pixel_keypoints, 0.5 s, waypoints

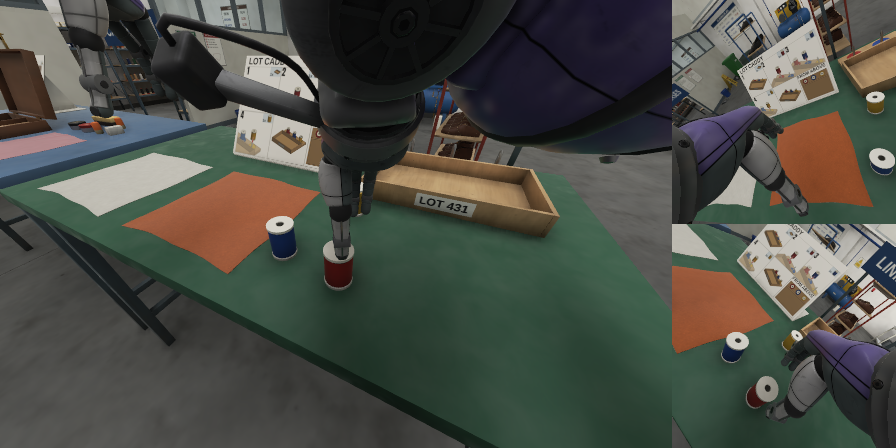R 10 1 273, 0 80 60, 8 -60 79, 64, tips 15 7 125, 21 86 126, 4 86 125, -12 87 122. L -227 -153 267, 0 80 60, -8 60 -80, 96, tips 15 12 123, 21 -106 124, 4 -106 125, -13 -107 122. Base. Camera 268, 0 -80 -60

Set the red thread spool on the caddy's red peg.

R509423659504583628507514612t500499500i500500500m500500500r500500500 L240107500
